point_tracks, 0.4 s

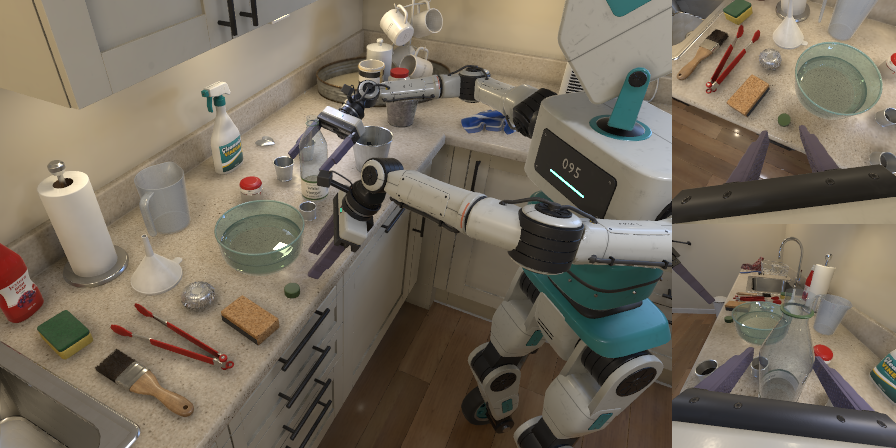R -74 -168 1335, -62 75 -22, -71 -43 55, 110. L -43 76 1046, -49 63 60, -2 -70 72, 56. Camera 807, -1 -79 -61
0: (335.4, 128.3, 1.362)
1: (324.4, 169.1, 1.299)
2: (291.2, 151.6, 1.371)
10: (343.1, 223.3, 0.973)
11: (314.8, 246.2, 1.073)
12: (314.3, 273.5, 1.018)

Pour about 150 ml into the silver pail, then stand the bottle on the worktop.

0: (338.1, 124.7, 1.362)
1: (329.8, 166.6, 1.295)
2: (291.8, 146.9, 1.377)
10: (343.2, 223.3, 0.973)
11: (314.9, 246.2, 1.073)
12: (314.5, 273.5, 1.018)
